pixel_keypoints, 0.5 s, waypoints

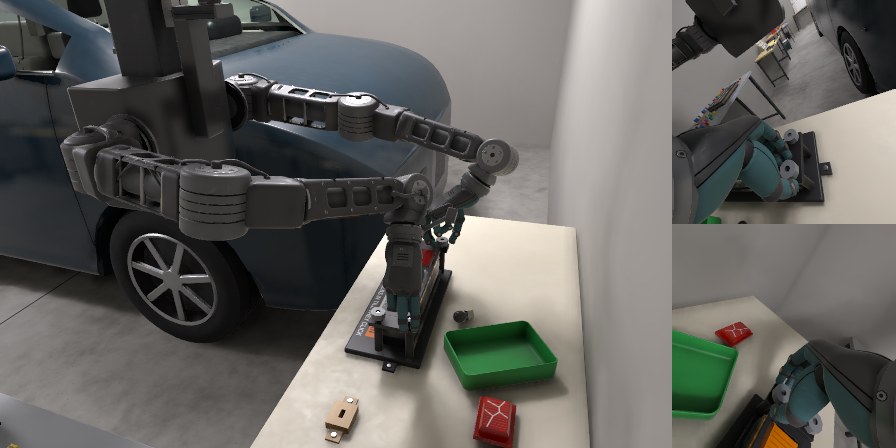R 133 169 882, 7 89 45, -22 45 -86, 28, tips 15 24 124, 25 66 126, 7 68 126, -11 43 56. L 243 35 1123, 5 89 45, 100 -6 1, 28, tips 17 -24 124, 24 -67 126, 6 -67 125, -10 -43 56. Base. Camera 1517, -6 -89 -45

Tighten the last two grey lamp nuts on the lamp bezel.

R573553499560629496585648502t500498500i499506500m500504499r500498509 L607450502611514518598527487t499502500i499496500m501496500r500503510 B500500500
